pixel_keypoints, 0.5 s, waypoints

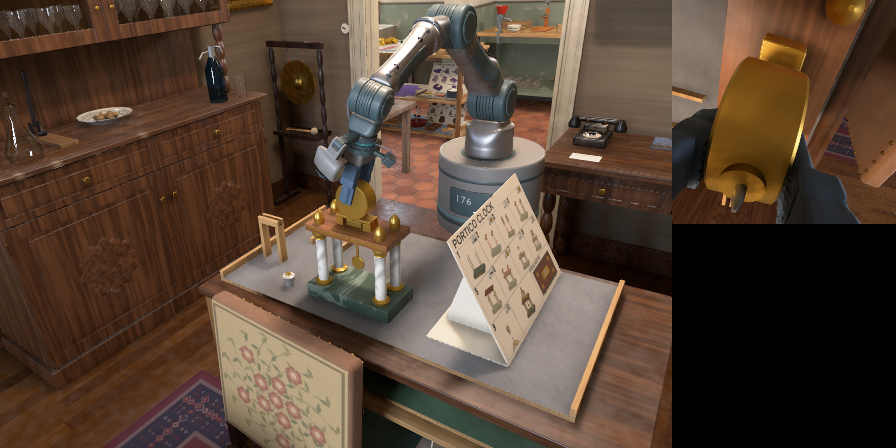R 27 -62 1205, -18 78 59, -59 40 -71, 41. Base. Camera 796, -6 -89 -45

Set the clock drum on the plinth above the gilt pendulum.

R521393499519450503502467495 B500500500
